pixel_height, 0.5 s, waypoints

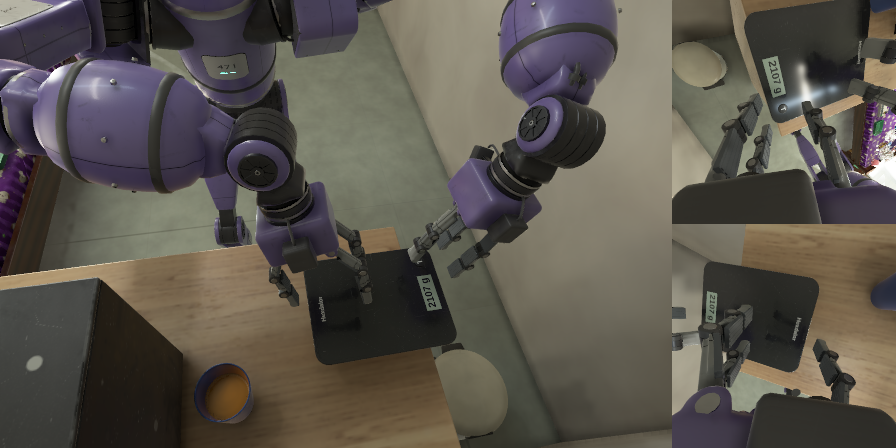R 14 536 231, 31 93 -22, -95 27 -17, 95. L 185 533 295, -33 94 -11, -92 -34 -16, 55. Camera 664, 4 84 54, 100 -5 0

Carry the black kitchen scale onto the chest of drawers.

R328291110 L431256113500500500500
